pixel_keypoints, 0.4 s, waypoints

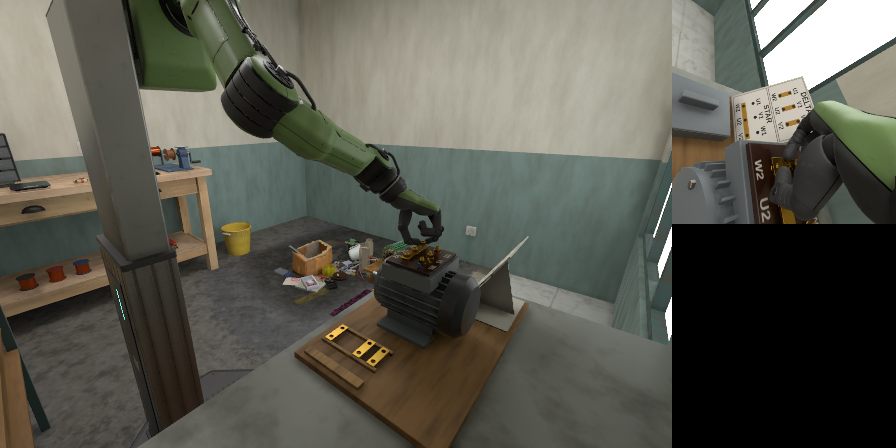R 201 52 706, 14 99 4, 98 -14 12, 3, tips 18 34 105, 18 59 107, 7 44 71, -10 41 63. Base. Camera 469, -1 -95 -32

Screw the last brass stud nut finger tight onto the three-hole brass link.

R583455478582534506589532498t499500500i500498499m500500496r500501496 B500500500
